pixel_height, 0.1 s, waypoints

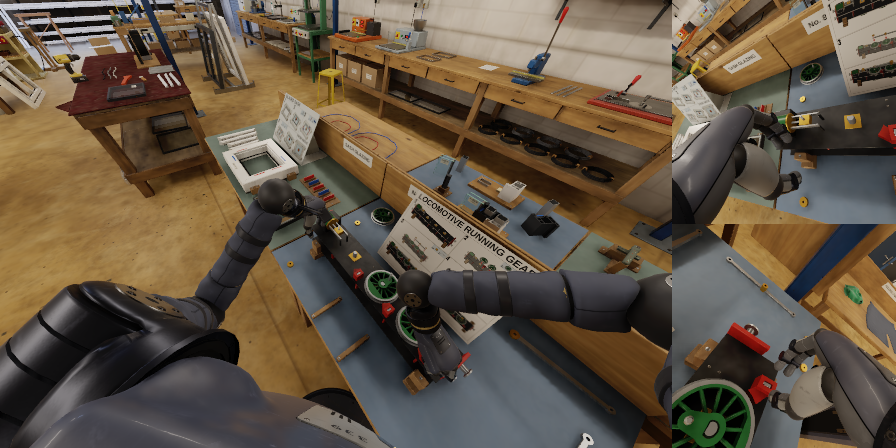R 227 605 123, 0 100 1, 56 0 -83, 25, tips 14 26 125, 24 67 126, 6 67 125, -10 42 58, -22 41 53. L -58 494 431, 0 100 0, -45 0 -89, 38, tips 15 -20 125, 24 -73 125, 7 -74 125, -10 -40 66, -22 -39 59. Base. Camera 770, 0 74 67, 100 0 0

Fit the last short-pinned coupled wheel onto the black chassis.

R443384201499499500502t500500500i500500500m500502500r500498505l500499504 L315227275500498500499t500499499i500499500m500500500r500500500l500500500 B501500500
